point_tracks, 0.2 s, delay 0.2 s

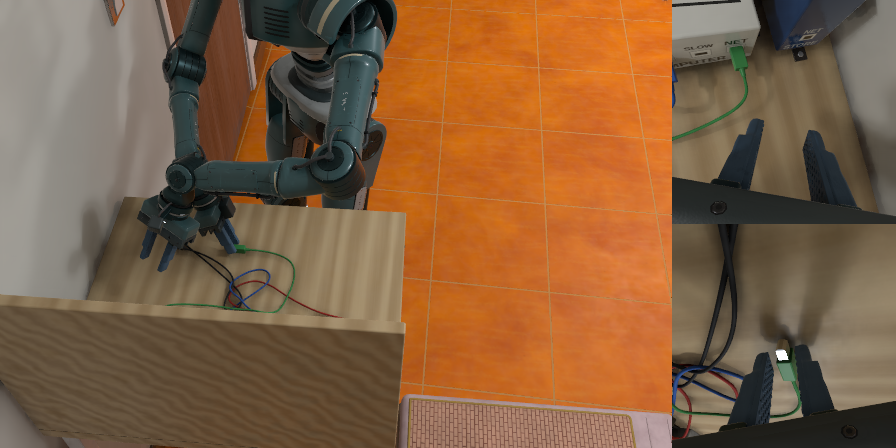R -234 45 1684, 35 76 54, 11 -61 78, 21. L -366 71 1517, -40 79 47, -81 -54 21, 36. Base. Camera 2162, -2 -64 -77
0: (207.1, 201.4, 1.619)
1: (228.8, 248.9, 1.669)
2: (232.8, 237.5, 1.700)
10: (171.5, 210.7, 1.461)
11: (143.1, 250.4, 1.523)
12: (164.2, 265.6, 1.511)
base: (0.000, 0.000, 0.000)

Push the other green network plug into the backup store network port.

0: (208.1, 202.9, 1.622)
1: (230.6, 247.4, 1.679)
2: (232.6, 241.8, 1.695)
10: (171.5, 210.7, 1.461)
11: (143.1, 250.5, 1.523)
12: (164.2, 265.7, 1.511)
